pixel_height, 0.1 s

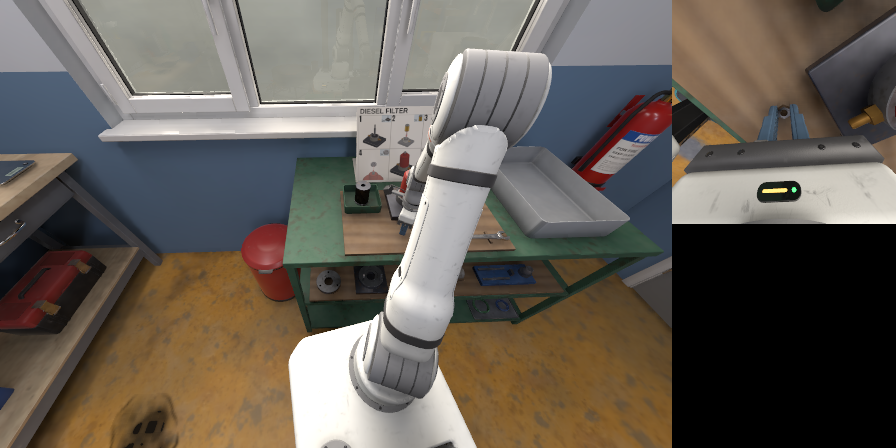R 241 615 506, 1 100 1, 47 -1 88, 16. Camera 640, 0 76 65, 100 0 0

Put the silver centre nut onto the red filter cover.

R404226037500495500495
